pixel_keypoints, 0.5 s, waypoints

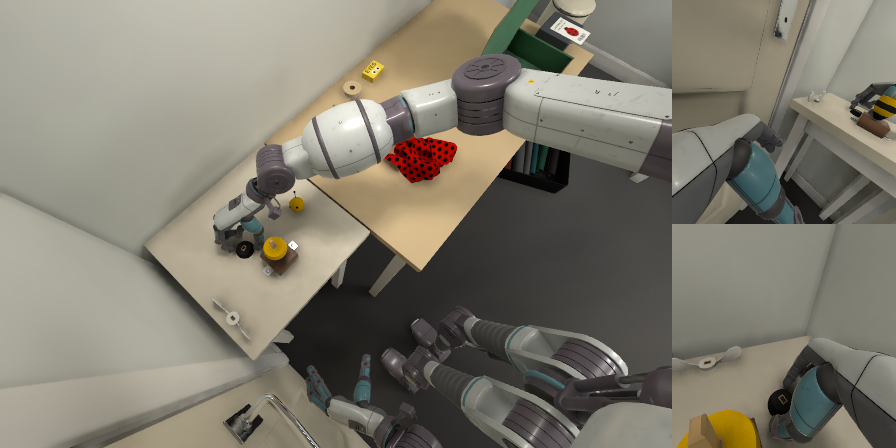R -244 57 819, 1 69 72, -100 7 -5, 31, tips 21 22 153, 22 93 155, 9 54 93. L 9 364 793, -16 -47 87, 97 -21 7, 119, tips 21 14 152, 30 -130 154, 6 -130 154. Base. Camera 1611, 2 -36 -93

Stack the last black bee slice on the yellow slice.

R391484498409533497398534499t500508500i502487500m500500500 L512782499m500500500 B499499500
